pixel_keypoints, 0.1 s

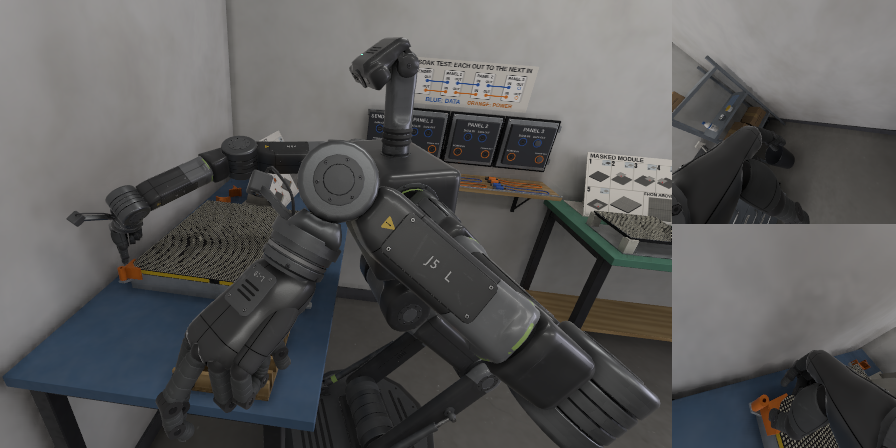R -577 83 960, -15 88 46, -59 -45 67, 21, tips 15 22 124, 15 72 125, 6 44 74, -10 40 66, -21 39 59. L -98 161 350, -7 90 44, 72 -26 64, 95, tips 15 8 124, 24 -101 126, 7 -101 125, -10 -40 66, -22 -39 60. Base. Camera 651, 7 -89 -44

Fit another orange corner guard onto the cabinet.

R287479521295543519291529523t500499500i500500500m500500500r500500500l500500500 L393593500445699496344792504t500500500i500500500m500500500r500500500l500500500 B500500500
